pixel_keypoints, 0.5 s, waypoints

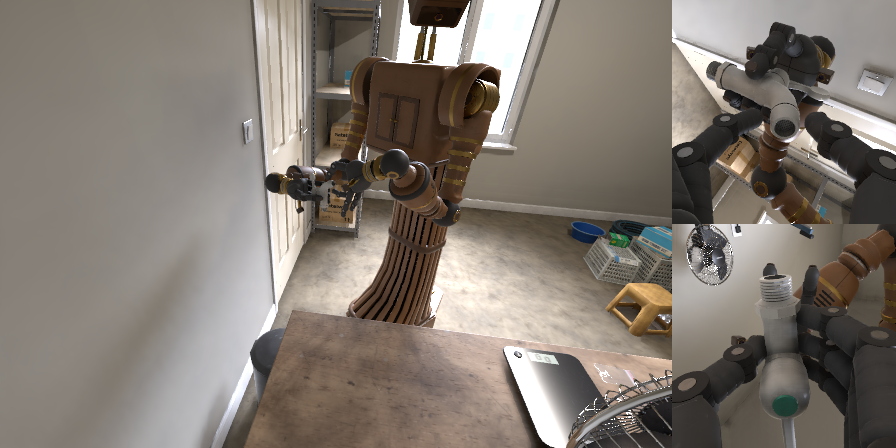R -43 -93 1009, 79 27 -55, 61 -33 72, 18, tips 0 -20 144, 23 16 147, 0 16 147, -23 16 147. L -10 -127 960, -70 13 70, -41 -88 -25, 31, tips 0 25 145, 23 -100 131, 0 -24 146, -23 -102 129. Camera 1491, 4 -87 -49

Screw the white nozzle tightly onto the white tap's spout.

R460446500483458505489456495t500523490i500486494m500485494r500486495 L525425500494431502498447498t500492500i500498498m500508500r500500500
